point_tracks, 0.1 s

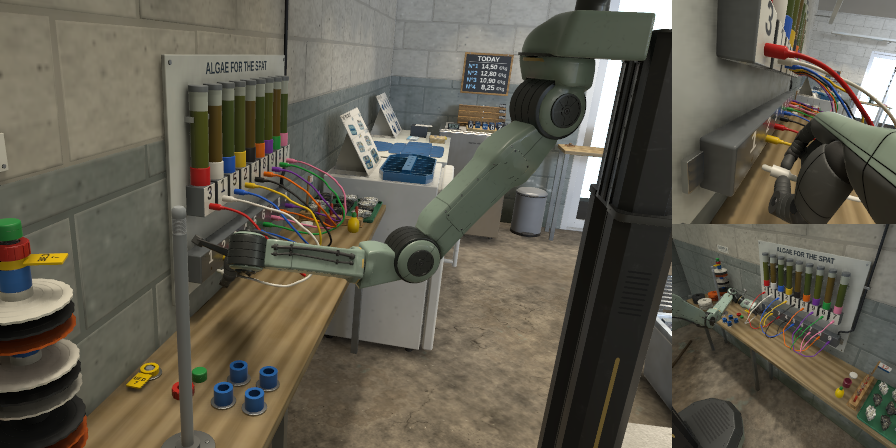R -249 123 1261, -43 65 63, 30 -56 77, 3, tips 23 39 129, 25 67 131, 8 54 76, -14 52 67. Camera 1400, 5 -95 -31
0: (246.2, 243.3, 1.185)
1: (227.6, 277.9, 1.252)
2: (231.9, 271.9, 1.269)
3: (0.023, 0.039, 0.129)
4: (0.025, 0.067, 0.131)
5: (0.008, 0.054, 0.076)
6: (-0.014, 0.052, 0.067)

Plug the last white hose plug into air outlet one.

0: (246.5, 241.8, 1.194)
1: (228.6, 275.8, 1.263)
2: (232.5, 270.5, 1.278)
3: (0.024, 0.044, 0.127)
4: (0.026, 0.062, 0.129)
